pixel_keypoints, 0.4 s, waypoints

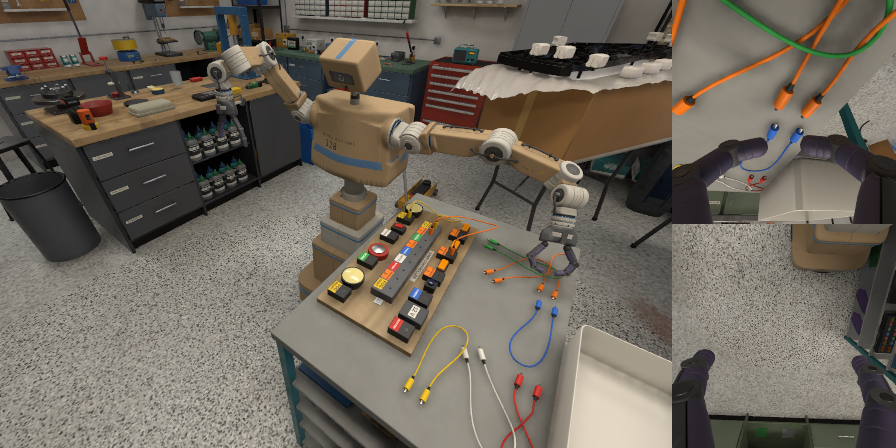R -400 -330 1161, -2 81 59, 80 37 -48, 126, tips 0 -74 146, 0 74 147. L 633 152 894, -16 98 13, 96 19 -23, 27, tips 0 22 130, 0 -22 130. Base. Camera 1551, 0 -80 -60

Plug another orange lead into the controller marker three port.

R390324500i500500500 L719520507716580508702576505t500500500i500500500 B500500500
